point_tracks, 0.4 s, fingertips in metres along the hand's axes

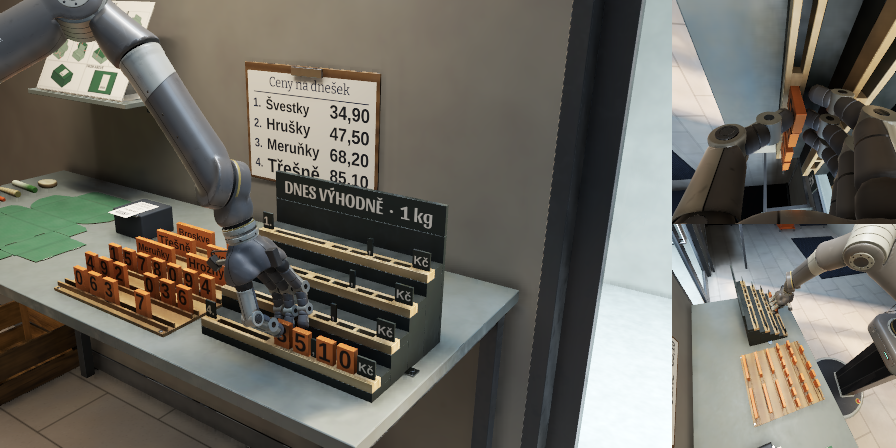R -107 187 1207, 31 92 25, 54 -39 75, 8, tips 0 -1 171, 30 37 178, 0 31 179, -30 37 178. Camera 1517, 0 -94 -34
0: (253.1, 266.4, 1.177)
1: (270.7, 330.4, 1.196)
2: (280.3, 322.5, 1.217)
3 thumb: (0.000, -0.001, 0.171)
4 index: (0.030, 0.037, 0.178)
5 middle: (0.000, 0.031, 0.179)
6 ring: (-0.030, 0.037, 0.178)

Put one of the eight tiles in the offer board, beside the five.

0: (253.4, 268.9, 1.179)
1: (271.3, 332.5, 1.199)
2: (280.5, 324.9, 1.219)
3 thumb: (0.000, -0.003, 0.170)
4 index: (0.030, 0.037, 0.177)
5 middle: (0.000, 0.028, 0.178)
